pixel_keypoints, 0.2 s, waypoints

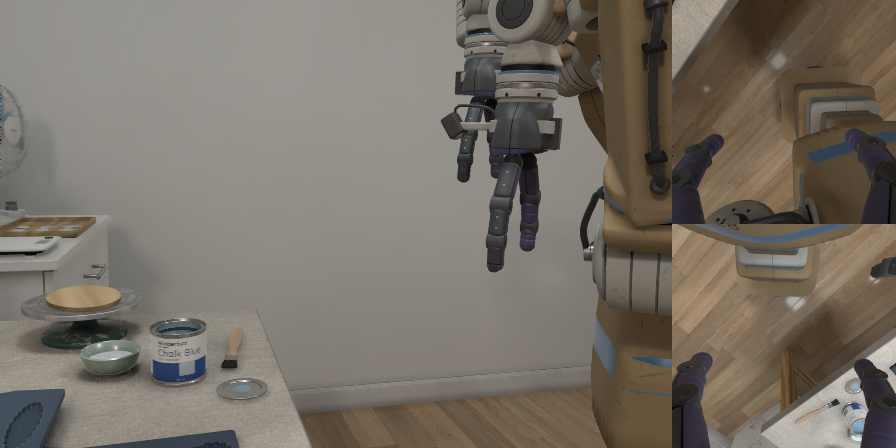R 200 -74 797, -2 99 13, -52 10 -85, 126, tips 0 -74 146, 0 74 147. L 186 24 608, -4 99 14, 51 -11 85, 113, tips 0 65 146, 0 -64 147. Camera 308, 2 -99 -13

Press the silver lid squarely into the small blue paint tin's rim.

R647285501658416501626420501 L654375517653531512620555536t500493500i500511500
